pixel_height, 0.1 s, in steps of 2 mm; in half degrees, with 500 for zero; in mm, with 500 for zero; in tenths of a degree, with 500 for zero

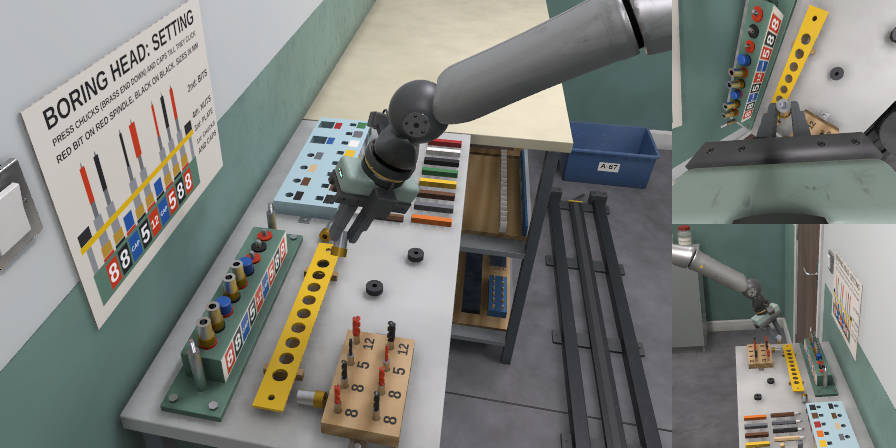R 5 519 694, -42 90 11, 89 38 27, 19. Base. Camera 1515, -1 59 81, 100 2 0

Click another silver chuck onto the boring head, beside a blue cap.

R302225493534488498481 B500500500
